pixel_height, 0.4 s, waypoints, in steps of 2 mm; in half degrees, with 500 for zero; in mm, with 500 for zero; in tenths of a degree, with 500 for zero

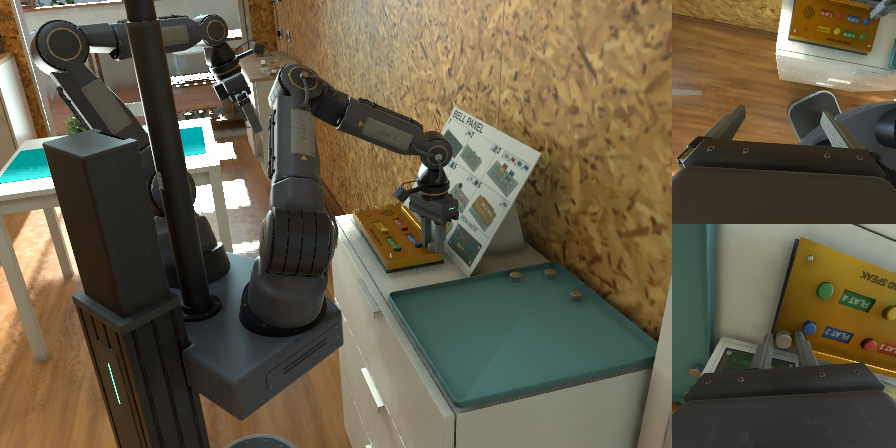R 179 632 1206, 0 100 0, -57 0 82, 31. L -226 369 1388, 29 95 10, 32 0 -95, 110. Base. Camera 1493, -3 43 90, 100 7 0

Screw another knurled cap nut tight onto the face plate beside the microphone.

R437236445500472500505 L251120562
